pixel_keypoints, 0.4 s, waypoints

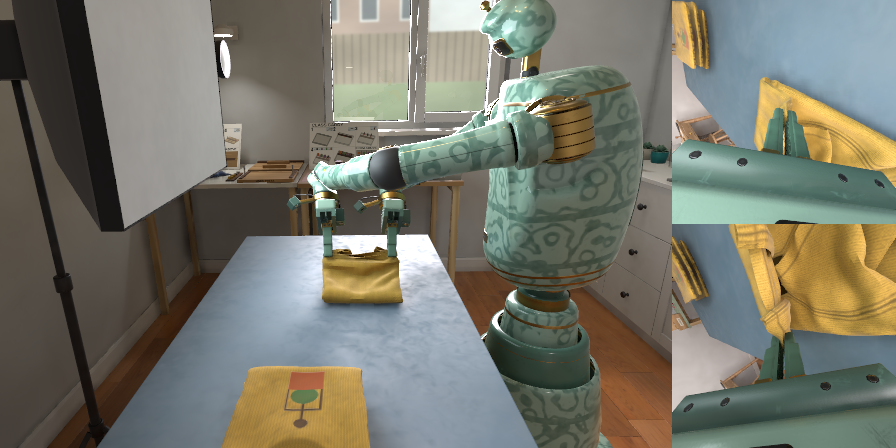R 135 71 1042, -5 91 -41, 4 41 91, 4. L -18 71 1046, 5 91 -41, 3 41 91, 5. Base. Camera 461, -2 -95 -30

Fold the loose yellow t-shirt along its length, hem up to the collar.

R555481474558547475557551469 L487483463493554458492549464 B500500459
